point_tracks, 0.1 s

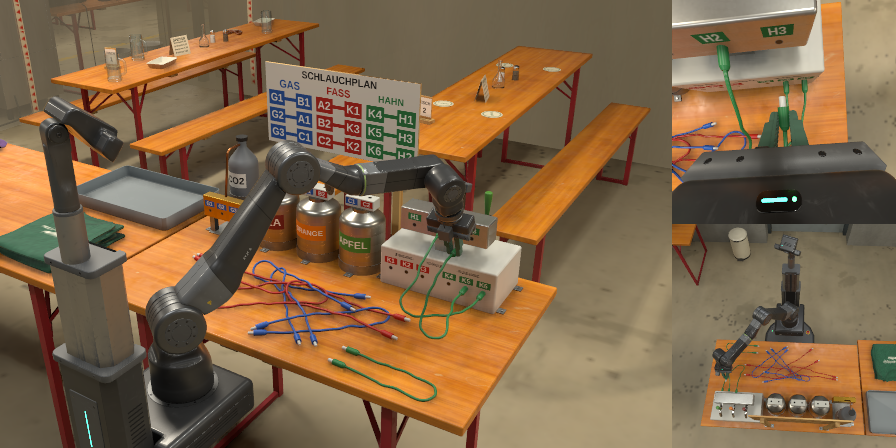R 303 65 1899, 20 69 69, 85 22 -47, 15. Base. Camera 1099, -1 -90 -43
0: (448.9, 215.7, 1.817)
1: (447.3, 247.0, 1.908)
2: (459.8, 250.2, 1.891)
base: (0.000, 0.000, 0.000)

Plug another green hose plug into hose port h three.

0: (455.7, 212.5, 1.851)
1: (456.5, 244.0, 1.939)
2: (463.7, 245.8, 1.929)
